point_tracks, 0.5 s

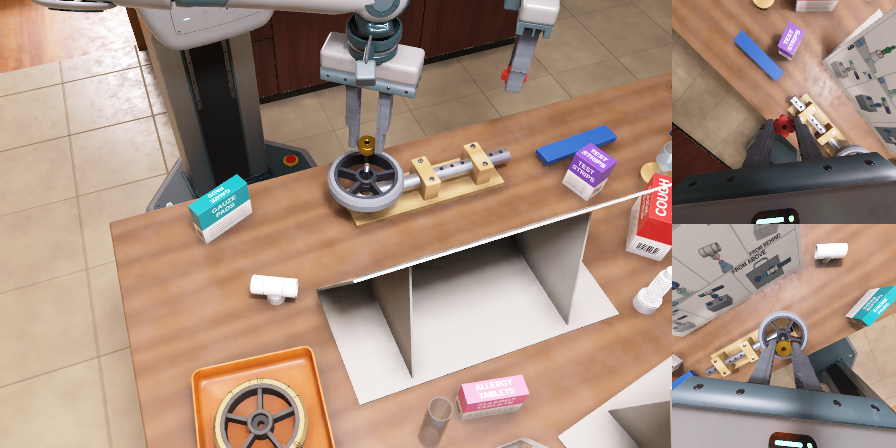R 47 -126 894, 0 59 80, -95 -24 18, 29. L 288 -239 953, 0 59 80, -25 78 -57, 35. Camera 806, 0 -60 -80
0: (370.0, 76.4, 0.798)
1: (381.8, 143.0, 0.890)
2: (350.6, 136.0, 0.899)
10: (534.2, 8.2, 0.857)
11: (513.0, 85.5, 0.938)
12: (515.6, 63.6, 0.969)

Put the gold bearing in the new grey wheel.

0: (370.2, 85.5, 0.811)
1: (378.8, 149.4, 0.904)
2: (354.3, 143.9, 0.911)
10: (534.3, 8.3, 0.857)
11: (513.3, 83.5, 0.940)
12: (515.5, 65.5, 0.966)
